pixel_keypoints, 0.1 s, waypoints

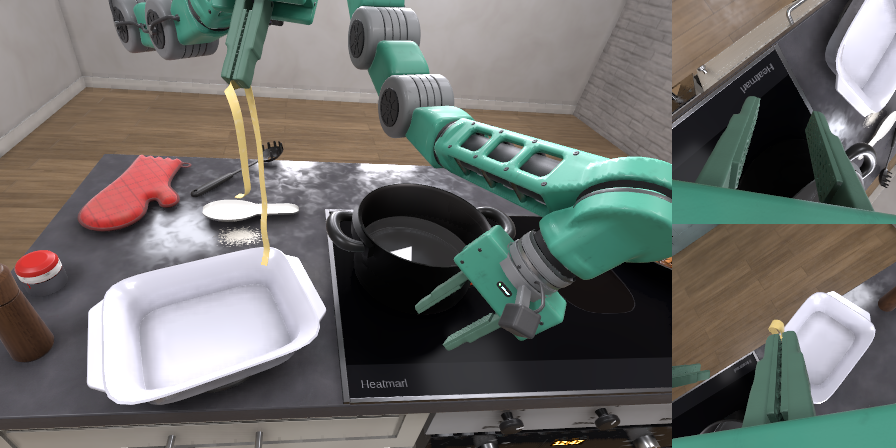R -101 -133 382, -23 97 -2, -96 -22 15, 1. L 125 128 490, -58 58 58, -60 -78 19, 45. Base. Camera 1457, 9 -78 -62

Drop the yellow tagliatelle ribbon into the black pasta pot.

R428134504407302506392297504 L678578502583617502615680502 B471541498
